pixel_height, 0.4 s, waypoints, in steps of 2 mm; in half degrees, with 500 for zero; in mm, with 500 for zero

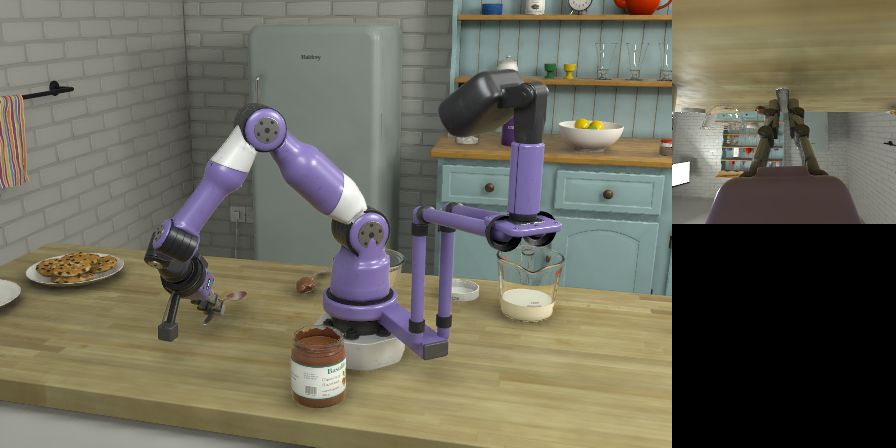R -210 485 1172, 22 71 66, -96 4 28, 9. Camera 1456, 0 28 96, 100 0 0

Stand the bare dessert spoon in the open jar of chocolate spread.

R245280527460464489491
